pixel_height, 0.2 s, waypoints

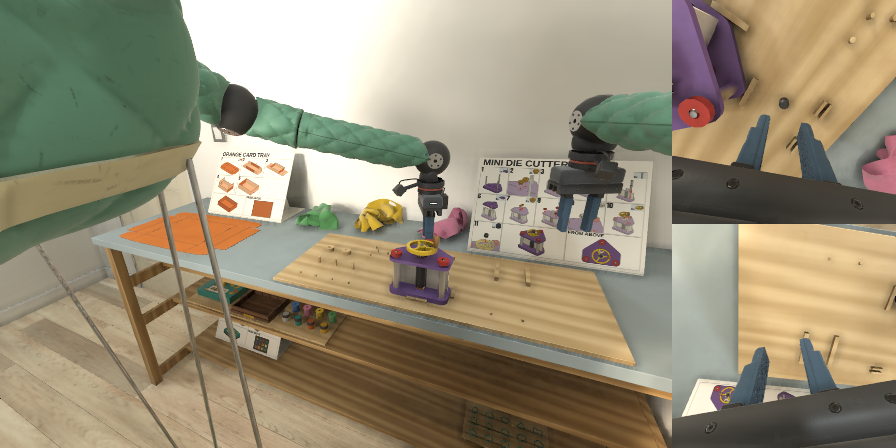R 480 266 619, 0 100 0, -99 0 11, 35. L 233 355 812, -1 100 -1, 12 1 99, 31. Base. Camera 458, -2 36 93, 100 5 0

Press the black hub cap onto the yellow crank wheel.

R573224192 L426244070501500500500 B500500500
